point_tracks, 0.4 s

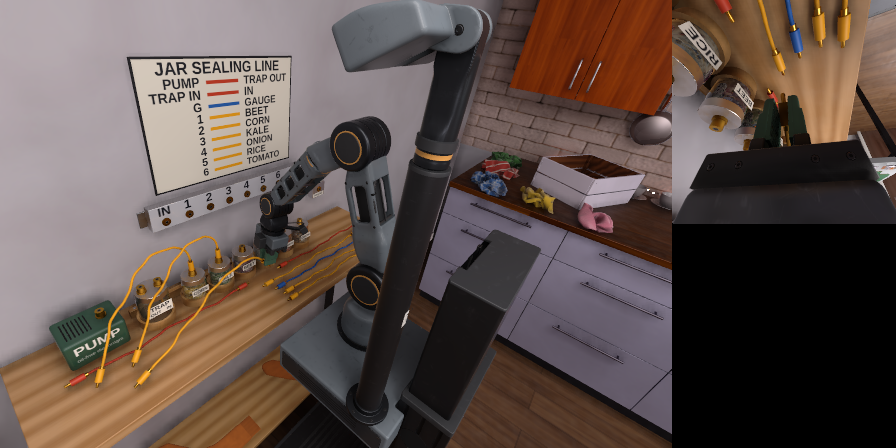R -205 104 1007, -23 84 49, 64 51 -58, 13. Base. Camera 757, 10 -84 -53
0: (272.4, 224.1, 0.948)
1: (264.2, 254.4, 1.016)
2: (270.0, 260.6, 0.997)
base: (0.000, 0.000, 0.000)

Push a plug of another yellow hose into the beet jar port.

0: (276.0, 212.7, 0.991)
1: (258.9, 244.5, 1.030)
2: (261.9, 248.1, 1.017)
